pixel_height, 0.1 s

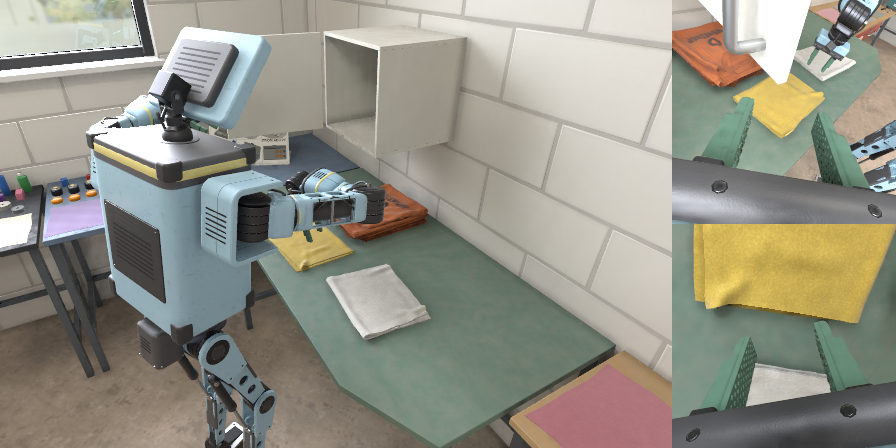R -85 821 1273, 18 98 11, 55 -19 81, 50. L -497 559 1630, 85 34 -40, -43 -1 -90, 50. Base. Camera 950, -1 52 85, 100 1 0

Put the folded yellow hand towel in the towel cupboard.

R317230128497485499500 L211139352500494502500 B500500500
